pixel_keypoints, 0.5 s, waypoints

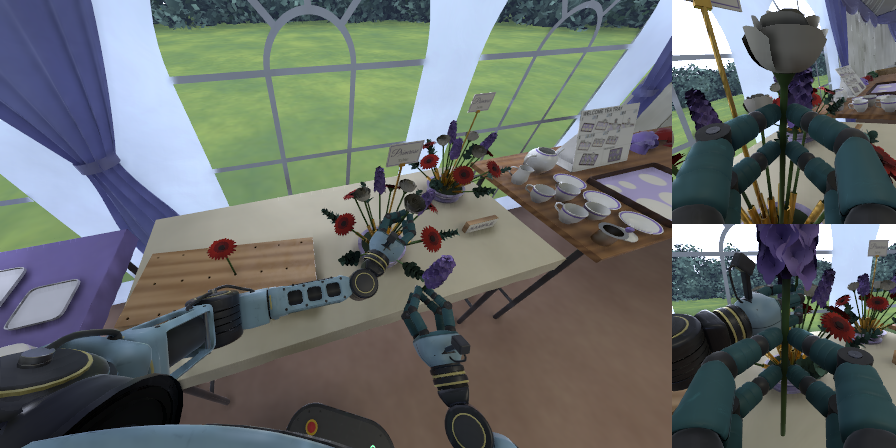R 187 158 497, -12 -78 61, 99 -7 11, 2, tips 19 -8 132, 19 10 132, -19 9 131, -19 -9 131. L 185 -13 614, 57 -70 42, 81 54 -21, 2, tips 19 9 131, 19 -10 131, -19 -10 131, -19 8 131. Base. Camera 683, 0 -69 -72

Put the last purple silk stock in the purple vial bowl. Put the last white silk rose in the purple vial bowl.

R604697500579605501586604499t500504498i500492497m500494498r500505498 L544544514567497514562494511t500497499i500507497m500504499r500495498 B500500500
